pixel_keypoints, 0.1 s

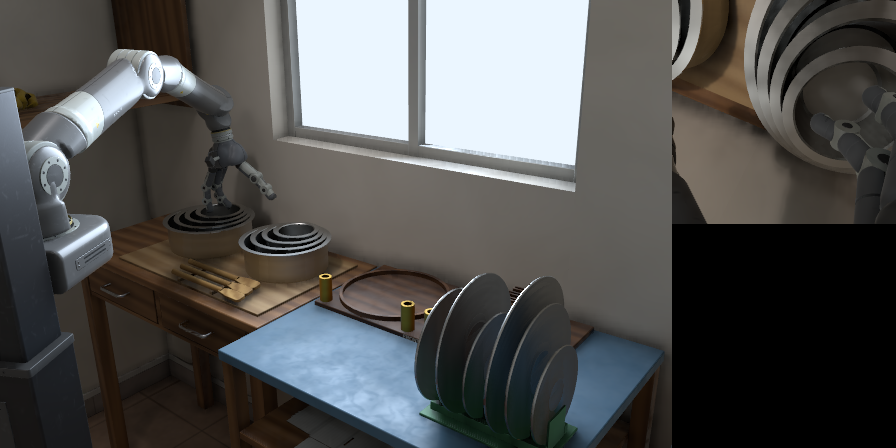R -281 -68 1954, 20 94 26, -89 6 44, 125, tips 0 -112 163, 30 81 178, 0 36 178, -30 81 178. Base. Camera 721, -4 -94 -34

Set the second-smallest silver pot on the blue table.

R393418505425475504381481506t500499500i500500500m500500500r500500500 B500500500
